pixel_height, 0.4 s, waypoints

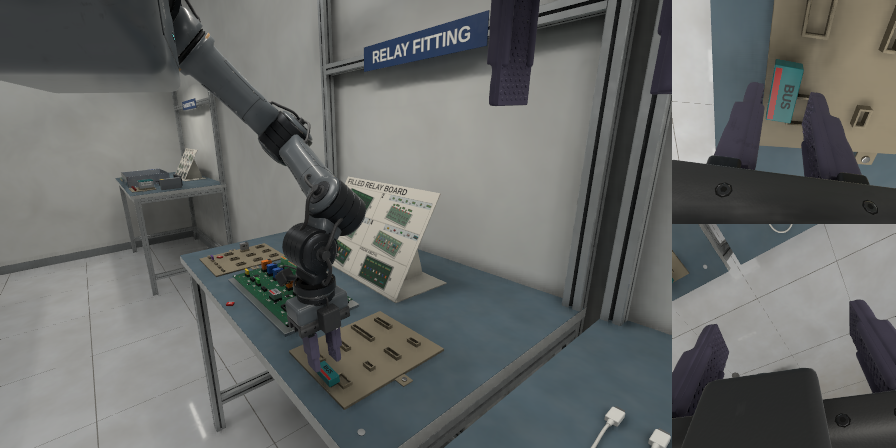R 146 -19 228, 0 100 0, 34 0 -94, 94. L -36 396 535, 6 100 4, 84 -7 55, 31. Base. Camera 443, -1 28 96, 100 4 0

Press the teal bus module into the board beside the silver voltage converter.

L325367023500500502500 B500500500
